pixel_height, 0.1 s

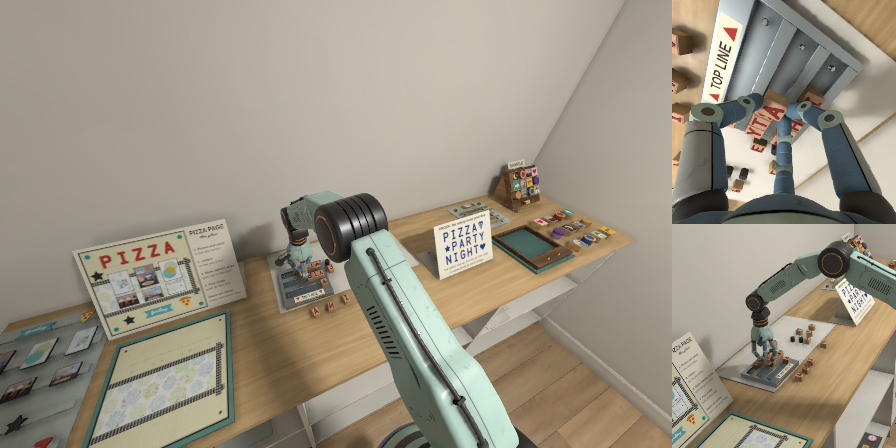R -129 665 563, 0 100 -1, -35 1 94, 20, tips 0 -34 146, 8 5 146, -8 5 146. Base. Camera 736, 0 62 79, 100 0 0

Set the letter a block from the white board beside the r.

R301270066500500500485t500509498i498494498m502494498
